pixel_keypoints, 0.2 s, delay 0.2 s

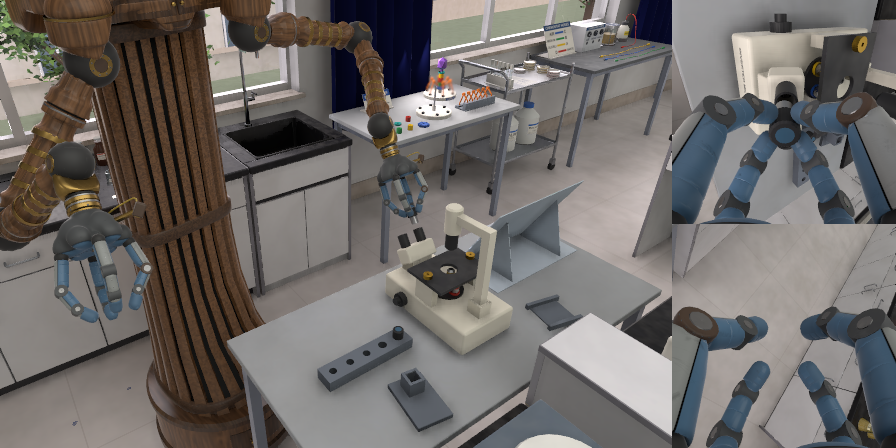R -397 147 929, 35 92 -16, -82 22 -53, 50, tips 0 -35 179, 35 0 179, 0 35 179, -35 0 179. L 235 -44 1649, 34 94 2, 90 -32 -29, 25, tips 0 23 178, 22 0 179, 0 -22 178, -23 0 179. Base. Camera 1073, -2 -85 -52

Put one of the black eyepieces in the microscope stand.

R259529499297614498259631501t500500500i500500500m500500500r500500501 L562430498580481500570485497t500488494i482501490m500515492r517500491 B500500500
